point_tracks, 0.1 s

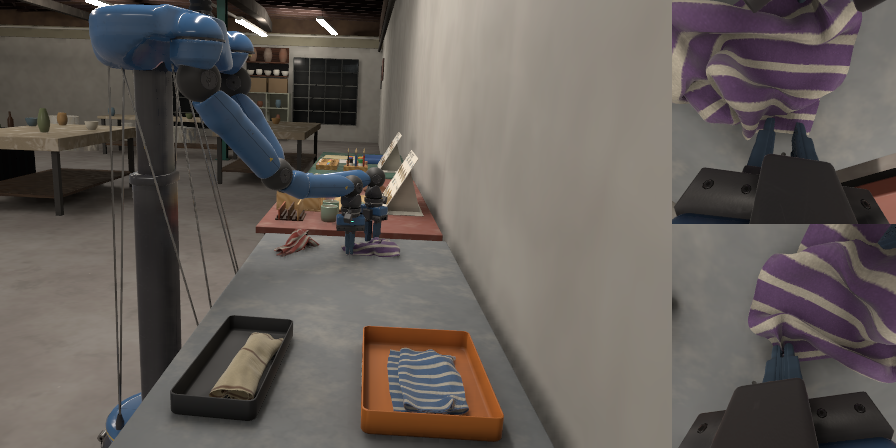R 46 90 1992, -3 97 22, 100 2 6, 2. L 132 53 2106, -3 98 22, -77 -16 61, 25. Base. Camera 1342, 4 -97 -22
0: (349.7, 215.2, 1.965)
1: (345.1, 249.2, 1.991)
2: (351.6, 249.3, 1.993)
10: (372.6, 205.2, 2.080)
11: (366.2, 236.4, 2.120)
12: (376.1, 238.6, 2.092)
base: (0.000, 0.000, 0.000)

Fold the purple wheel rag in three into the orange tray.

0: (349.8, 215.6, 1.965)
1: (345.5, 249.6, 1.991)
2: (351.3, 249.7, 1.993)
10: (370.8, 205.6, 2.085)
11: (362.7, 236.5, 2.129)
12: (376.7, 239.2, 2.094)
